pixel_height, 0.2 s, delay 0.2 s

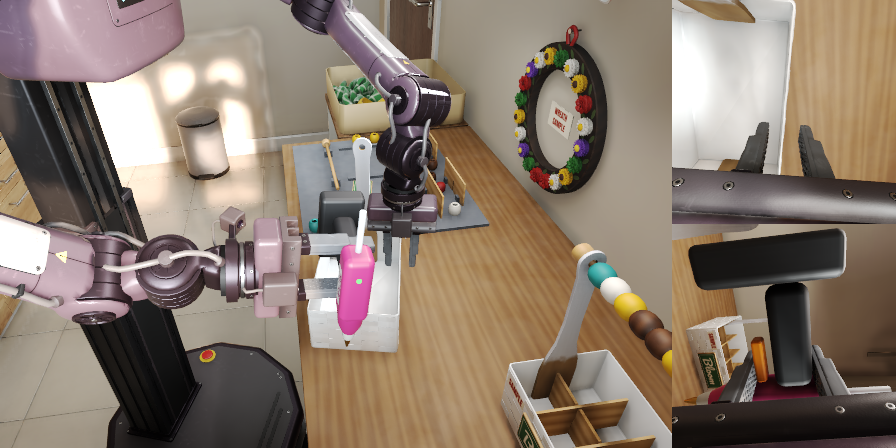R 9 365 435, 97 15 18, 15 -99 1, 50. L 87 547 668, 0 100 0, 99 0 -13, 30. Base. Camera 656, -3 57 82, 100 5 0

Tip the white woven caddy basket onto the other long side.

R358264291500500500498 L399265090500500500500 B500500500
